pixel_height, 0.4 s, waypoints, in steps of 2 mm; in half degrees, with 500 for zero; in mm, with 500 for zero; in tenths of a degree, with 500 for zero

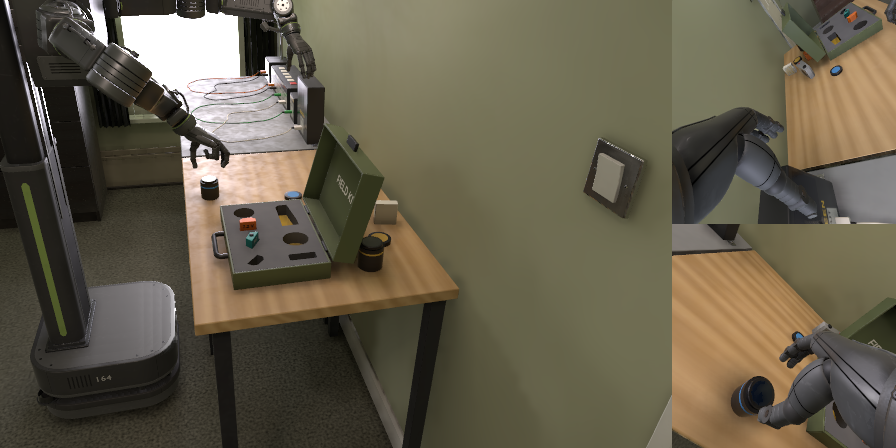R -317 587 1349, 0 100 0, 97 0 26, 60, tips 13 3 104, 20 76 105, 6 76 105, -8 34 55, -18 33 50. L -109 436 1771, 0 100 0, -62 0 79, 81, tips 13 10 103, 18 -89 104, 3 -90 105, -11 -90 102, -24 -88 86. Base. Camera 1485, 2 49 87, 100 -4 0

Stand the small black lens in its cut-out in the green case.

R208170440500500500501t500500500i500500500m500500500r500500499l500500499 L296071525 B500500500
